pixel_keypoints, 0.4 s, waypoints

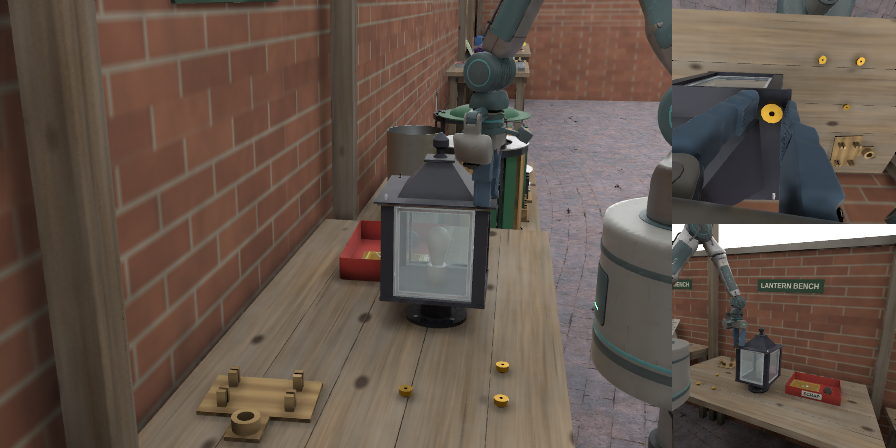R 288 -48 1463, 0 96 29, -47 26 -85, 32. Base. Camera 684, -1 -96 -29

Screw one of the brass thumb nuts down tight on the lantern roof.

R655372500643458500660467500 B500500500
